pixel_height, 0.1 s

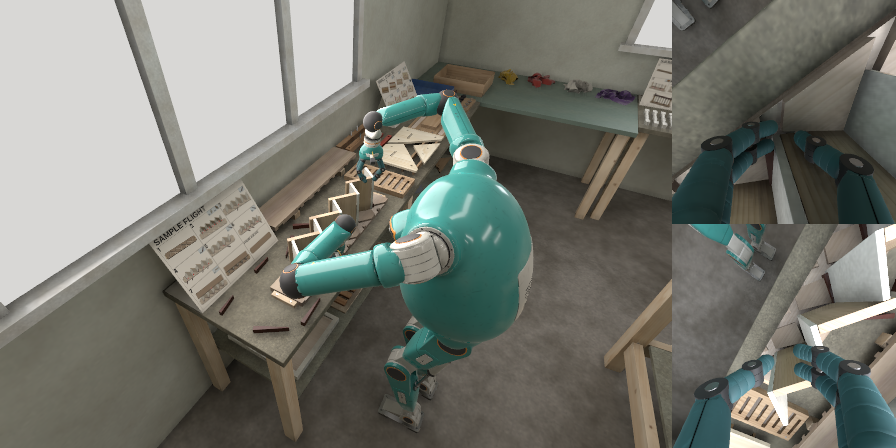R 126 824 1235, -1 100 -1, -100 -1 -5, 20, tips 0 -19 146, 12 18 146, -12 18 147. L -55 1025 959, -33 93 13, -89 -27 -37, 19, tips 0 20 146, 12 -15 146, -12 -18 146. Base. Camera 1064, 0 65 76, 100 1 0

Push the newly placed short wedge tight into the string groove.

R369177240500500500501t500499500i500500500m500500500 L324266046500500500506t500500500i500487503m500500500 B500500500
